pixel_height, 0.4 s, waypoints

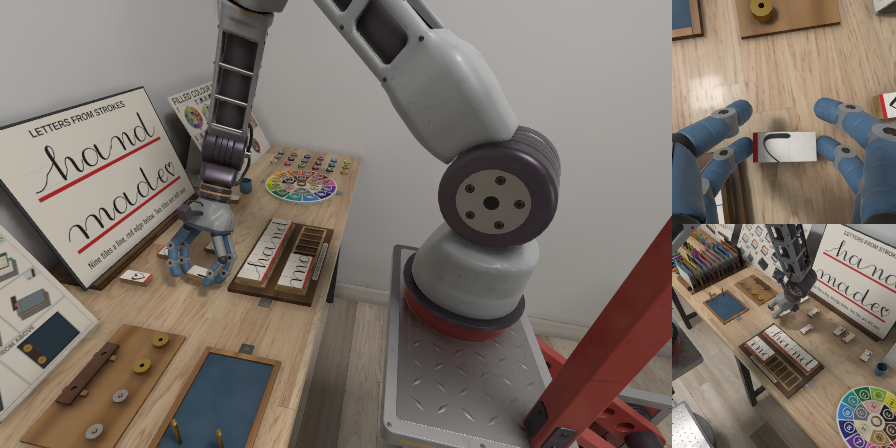R -231 473 521, -16 87 -46, -96 -2 30, 50, tips 18 -33 147, 18 33 147, -18 35 147, -18 -35 147. Base. Camera 521, 5 54 84, 100 -9 0

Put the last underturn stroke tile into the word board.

R238253073497494502503t500499500i500502500m500499499r500501499 B500500500
